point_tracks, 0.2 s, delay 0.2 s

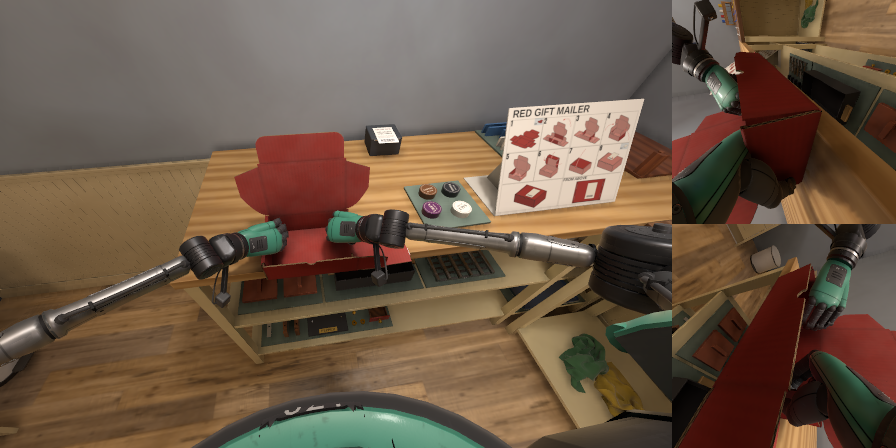R 17 32 680, 4 8 100, -100 -8 5, 0, tips 14 39 124, 21 51 124, 5 50 124, -12 49 120, -27 49 109. L -175 35 664, -15 -18 97, -99 6 -14, 14, tips 14 -32 124, 21 -64 125, 4 -57 124, -13 -58 121, -28 -61 109. Base. Head -9 47. Camera 547, 0 -67 -74
0: (340.2, 232.9, 0.561)
1: (344.8, 234.9, 0.680)
2: (337.5, 234.3, 0.681)
3: (0.014, 0.039, 0.124)
4: (0.021, 0.051, 0.124)
5: (0.005, 0.050, 0.124)
6: (-0.012, 0.049, 0.120)
7: (-0.027, 0.049, 0.109)
10: (264.4, 248.7, 0.547)
11: (263.7, 236.4, 0.661)
12: (276.7, 235.6, 0.666)
13: (0.014, -0.032, 0.124)
14: (0.021, -0.064, 0.125)
15: (0.004, -0.057, 0.124)
16: (-0.013, -0.058, 0.121)
17: (-0.028, -0.061, 0.109)
base: (0.000, 0.000, 0.000)
head: (-0.151, 0.821)

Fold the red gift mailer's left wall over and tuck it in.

0: (340.0, 236.7, 0.571)
1: (344.9, 239.0, 0.690)
2: (337.8, 238.4, 0.691)
3: (0.021, 0.078, 0.101)
4: (0.019, 0.033, 0.115)
5: (0.005, 0.042, 0.119)
6: (-0.012, 0.047, 0.119)
10: (264.5, 247.9, 0.551)
11: (266.5, 235.6, 0.667)
12: (274.0, 235.2, 0.669)
13: (0.016, -0.039, 0.122)
14: (0.021, -0.064, 0.124)
17: (-0.028, -0.060, 0.109)
